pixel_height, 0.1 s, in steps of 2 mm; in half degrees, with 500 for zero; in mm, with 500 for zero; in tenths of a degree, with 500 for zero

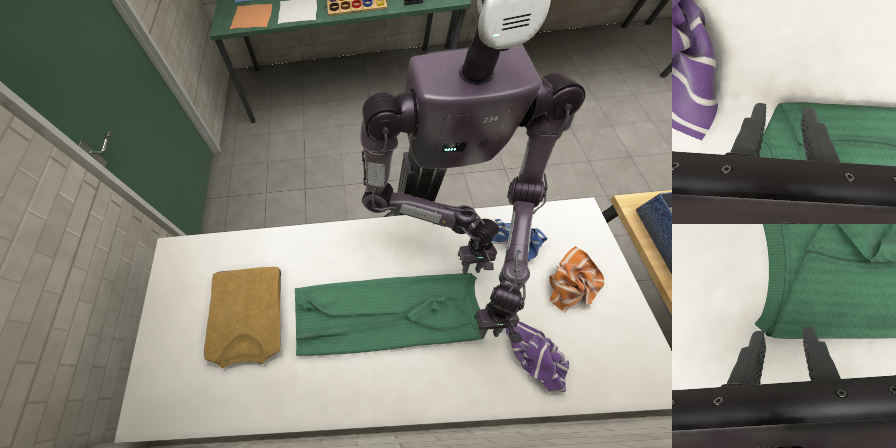R 395 1136 368, 3 96 -28, -99 0 -11, 36. L 409 1131 148, 2 95 -32, -100 0 -7, 33. Base. Camera 2014, -8 89 45, 100 9 0

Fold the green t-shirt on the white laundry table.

R471271425500505500500 L482335425502500500500 B500500500
